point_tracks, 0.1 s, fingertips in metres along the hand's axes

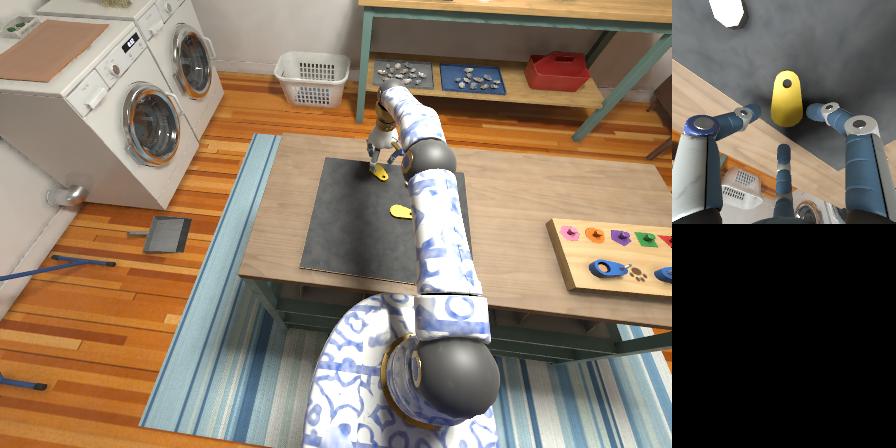R 145 -214 971, -1 51 86, -100 3 -3, 60, tips 0 -38 146, 33 19 147, -33 19 147. Base. Camera 778, 0 -52 -85
0: (383.2, 132.0, 0.867)
1: (389.4, 159.5, 0.972)
2: (366.0, 160.1, 0.969)
3 thumb: (0.000, -0.038, 0.146)
4 index: (0.033, 0.019, 0.147)
5 middle: (-0.033, 0.019, 0.147)
base: (0.000, 0.000, 0.000)

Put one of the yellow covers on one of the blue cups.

0: (380.6, 137.1, 0.885)
1: (387.0, 163.6, 0.989)
2: (364.0, 164.3, 0.987)
3 thumb: (0.000, -0.037, 0.146)
